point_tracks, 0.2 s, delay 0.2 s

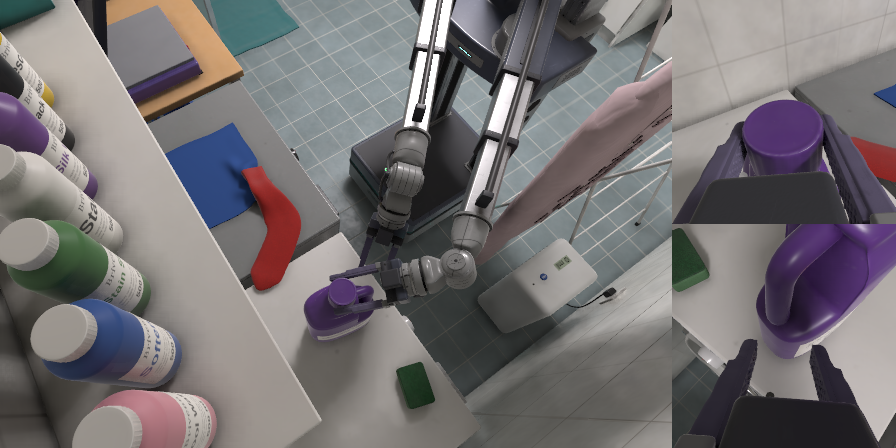R 84 109 988, -24 84 49, -93 -34 13, 44. L 5 141 859, -94 24 25, -13 -91 39, 56. Camera 1963, 2 -39 -92
0: (386.9, 226.9, 0.929)
1: (384.7, 275.2, 0.984)
2: (358.5, 265.4, 0.992)
10: (395.5, 281.0, 0.829)
11: (334.8, 275.0, 0.874)
12: (339.8, 312.2, 0.844)

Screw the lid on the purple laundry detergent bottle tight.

0: (382.6, 243.1, 0.916)
1: (382.8, 290.5, 0.973)
2: (355.8, 282.1, 0.980)
10: (395.2, 281.2, 0.829)
11: (334.8, 277.4, 0.872)
12: (339.2, 309.8, 0.847)
